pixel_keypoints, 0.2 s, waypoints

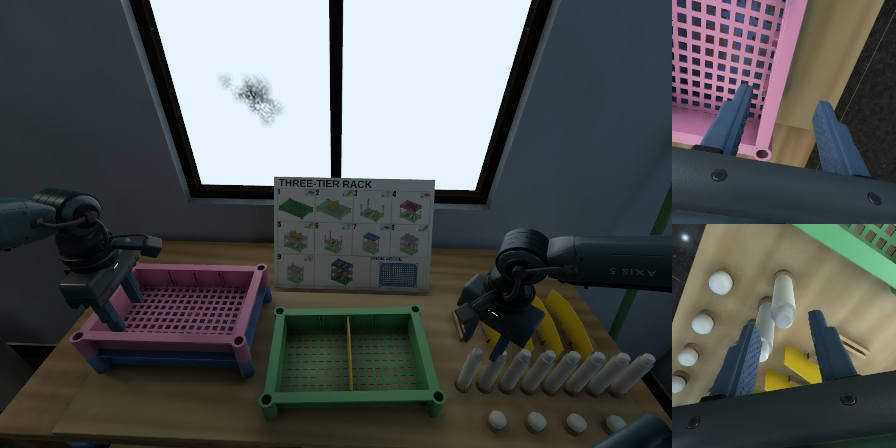R 257 211 570, -1 80 60, -67 -45 59, 40. L -366 151 564, 0 80 60, -2 60 -80, 50. Base. Head -22 37. Camera 673, 0 -80 -60

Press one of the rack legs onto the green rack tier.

R663618514658700513626667512 L261552500 B500500500
